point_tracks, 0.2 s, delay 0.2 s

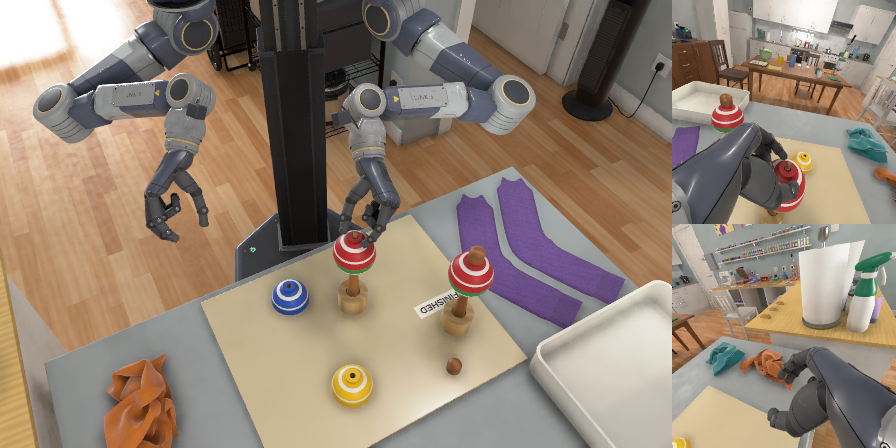R -262 6 993, 41 90 17, -82 44 -36, 42, tips 15 18 124, 23 75 126, 7 76 125, -9 40 66, -22 39 60. L 36 18 1006, -46 87 17, -76 -48 43, 20, tips 15 -23 125, 15 -71 125, 7 -44 68, -10 -42 59, -22 -40 54. Base. Camera 1016, 0 -64 -77
0: (154.7, 164.2, 0.973)
1: (202.3, 218.6, 1.004)
2: (170.2, 234.3, 0.982)
3: (0.015, 0.018, 0.124)
4: (0.023, 0.075, 0.126)
5: (0.007, 0.076, 0.125)
6: (-0.009, 0.040, 0.066)
7: (-0.022, 0.039, 0.060)
10: (386.9, 173.3, 0.986)
11: (346.4, 227.5, 1.015)
12: (363.7, 238.4, 0.997)
13: (0.015, -0.023, 0.125)
14: (0.015, -0.071, 0.125)
15: (0.007, -0.044, 0.068)
16: (-0.010, -0.042, 0.059)
17: (-0.022, -0.040, 0.054)
base: (0.000, 0.000, 0.000)

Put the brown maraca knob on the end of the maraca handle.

0: (154.7, 164.2, 0.973)
1: (202.4, 218.5, 1.004)
2: (170.0, 234.4, 0.982)
7: (-0.021, 0.038, 0.060)
10: (388.9, 168.5, 0.982)
11: (347.6, 222.7, 1.012)
12: (366.4, 234.4, 0.993)
13: (0.015, -0.020, 0.125)
14: (0.015, -0.072, 0.125)
15: (0.007, -0.044, 0.073)
16: (-0.010, -0.042, 0.063)
17: (-0.021, -0.039, 0.059)
